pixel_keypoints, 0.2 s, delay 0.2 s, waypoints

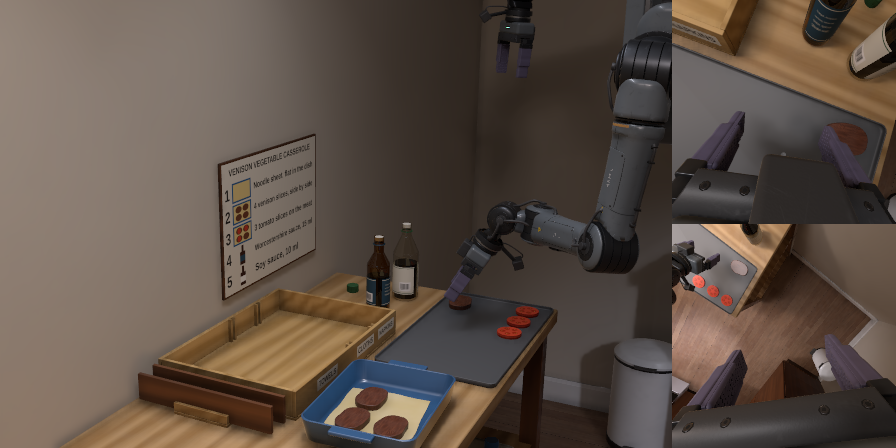R 452 -395 2244, -7 96 28, -32 -28 90, 94. L 281 150 2053, -49 79 37, 29 -25 92, 92. Base. Camera 790, 0 -96 -27

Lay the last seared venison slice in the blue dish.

R679199500684274500662266500 L657528540634574538626595541 B500500500
